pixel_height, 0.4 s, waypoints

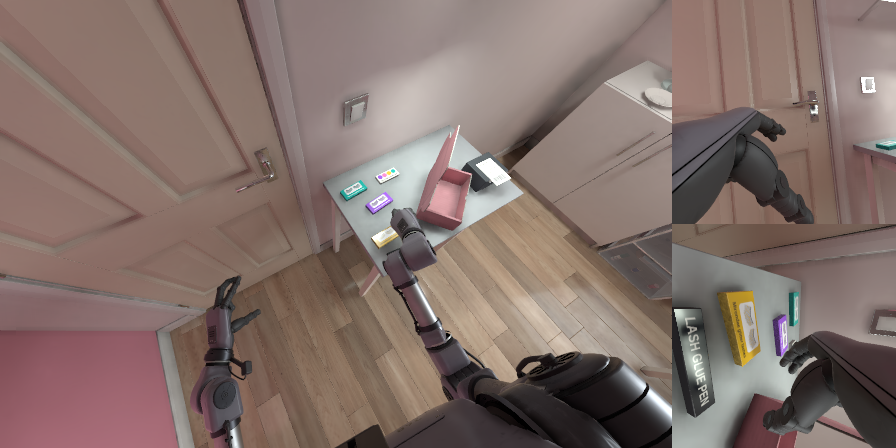R 257 704 340, 61 65 46, -67 11 74, 65, tips 15 9 125, 24 90 126, 5 87 125, -11 40 66, -27 38 60. L -257 670 89, 28 62 73, 44 59 -67, 96, tips 15 12 123, 26 -105 124, 5 -106 125, -11 -40 66, -27 -38 60. Base. Camera 783, 0 90 43, 100 0 0

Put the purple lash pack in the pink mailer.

R377199066489513540503t500497500i500499500m500501501r500500500l500500500 L245296113500500500500t500500500i500500500m500500500r500500500l500500500 B500500500
